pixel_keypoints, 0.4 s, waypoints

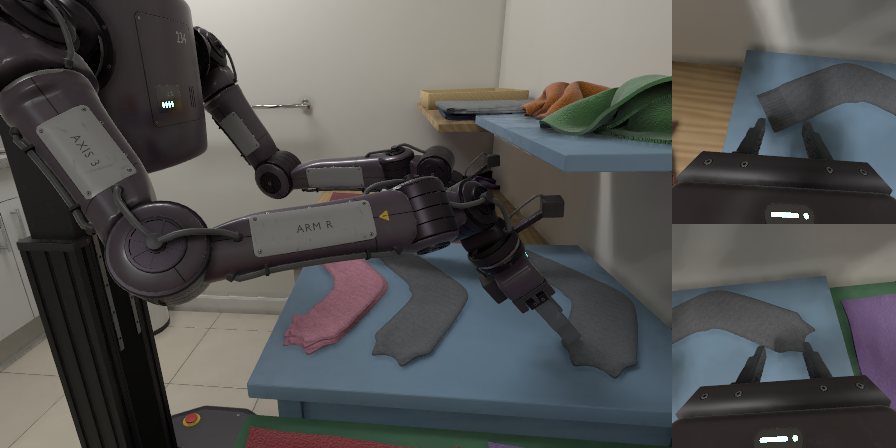R 306 131 557, 69 71 15, -14 33 -93, 52. L 340 34 833, 69 71 15, -14 33 -93, 52. Base. Camera 510, -4 -94 -33

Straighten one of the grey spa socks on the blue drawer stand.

R701571500 L649473499692546499681526499
